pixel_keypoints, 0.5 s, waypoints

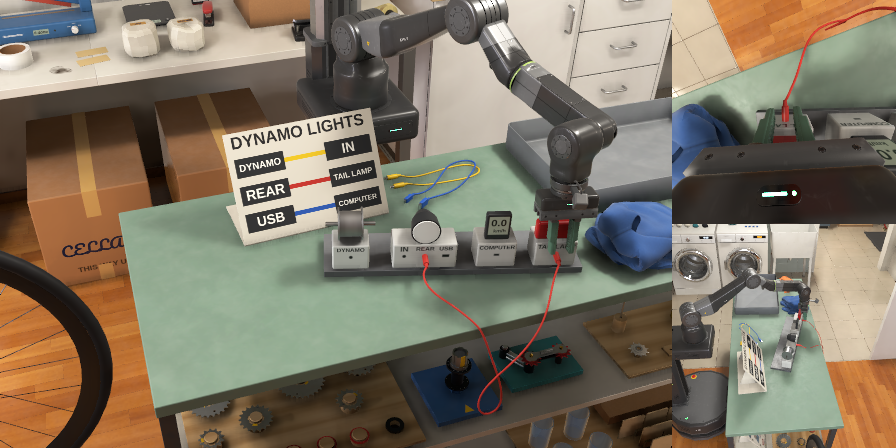R 446 45 1569, 3 88 48, -100 6 -4, 26. Base. Camera 1041, -1 -81 -59

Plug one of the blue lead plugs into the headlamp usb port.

R708397486717469497699482488 B500500500
